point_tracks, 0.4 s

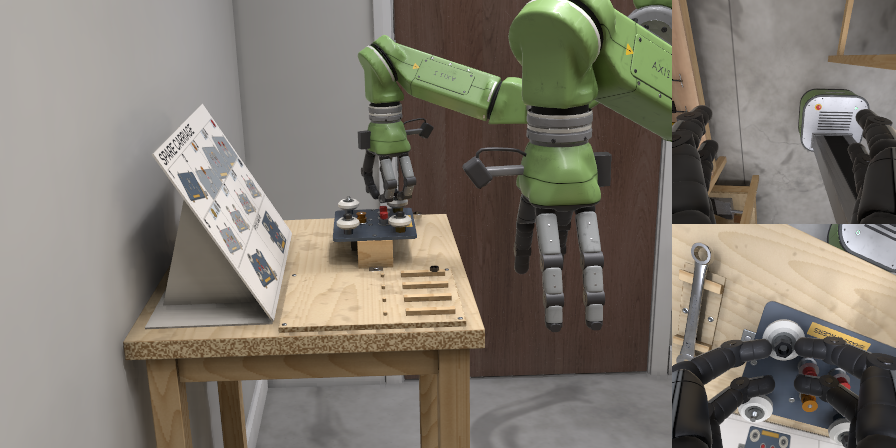R 97 -43 1579, 5 95 30, 35 26 -90, 17, tips 18 -17 130, 18 17 131, -18 16 130, -18 -16 130. L 219 63 858, 5 95 30, 1 -30 95, 126, tips 18 74 147, 18 -74 147, -18 -74 147, -18 74 147. Base. Camera 1336, -5 -95 -30
0: (385.3, 135.3, 1.544)
1: (383.5, 197.1, 1.596)
2: (391.8, 201.9, 1.563)
3: (0.018, -0.017, 0.130)
4: (0.018, 0.017, 0.131)
5: (-0.018, 0.016, 0.130)
6: (-0.018, -0.016, 0.130)
10: (557.1, 169.0, 0.822)
11: (538.0, 260.9, 0.928)
12: (572.9, 314.9, 0.788)
13: (0.018, 0.074, 0.147)
14: (0.018, -0.074, 0.147)
15: (-0.018, -0.074, 0.147)
16: (-0.018, 0.074, 0.147)
base: (0.000, 0.000, 0.000)

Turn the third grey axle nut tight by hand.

0: (392.0, 135.9, 1.532)
1: (384.2, 200.3, 1.573)
2: (404.5, 200.6, 1.564)
3: (0.018, -0.017, 0.131)
5: (-0.018, 0.016, 0.131)
10: (557.5, 169.0, 0.822)
11: (538.1, 260.9, 0.927)
12: (573.1, 315.0, 0.788)
